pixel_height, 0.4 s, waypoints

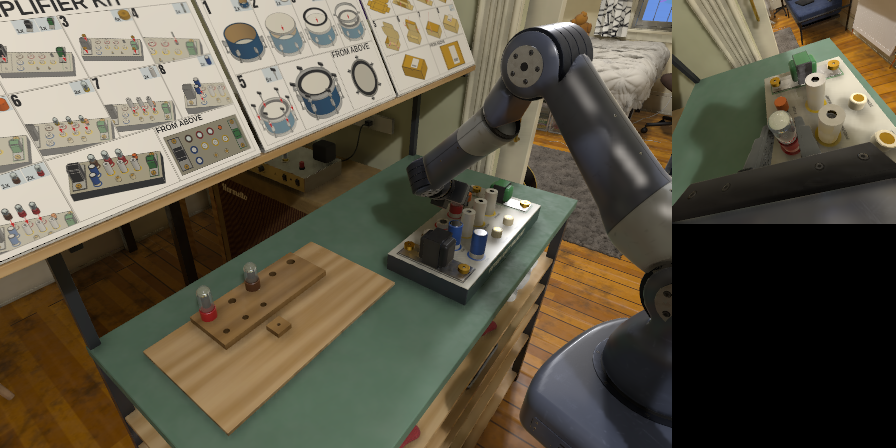R 297 535 962, 52 57 64, 78 0 -63, 32. Base. Camera 647, -1 54 84, 100 2 0

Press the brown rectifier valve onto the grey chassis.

R456195113500500500513 B500500500
